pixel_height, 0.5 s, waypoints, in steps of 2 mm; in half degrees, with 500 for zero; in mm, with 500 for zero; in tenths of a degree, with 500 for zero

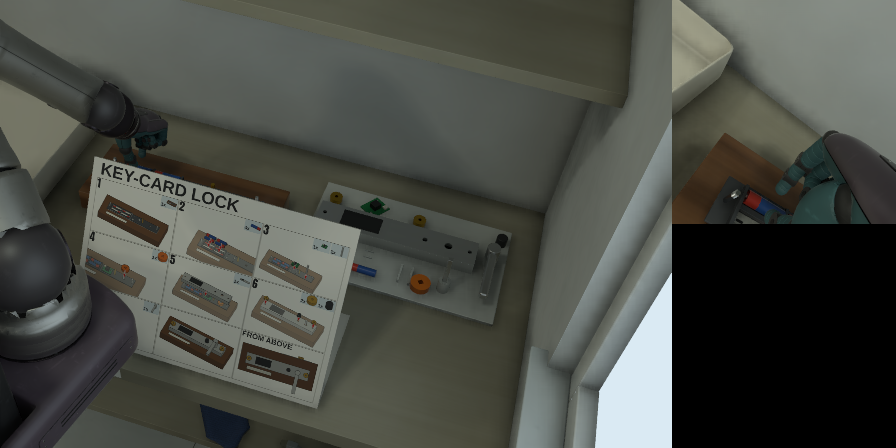R -269 1048 1116, 1 100 0, 31 0 95, 7, tips 15 31 124, 16 63 126, 7 43 69, -10 41 62, -22 40 56. Base. Camera 1938, 7 73 68, 100 -9 0

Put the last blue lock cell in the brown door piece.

R174163460501567500501t500500500i499500500m500500505r500500504l500500503
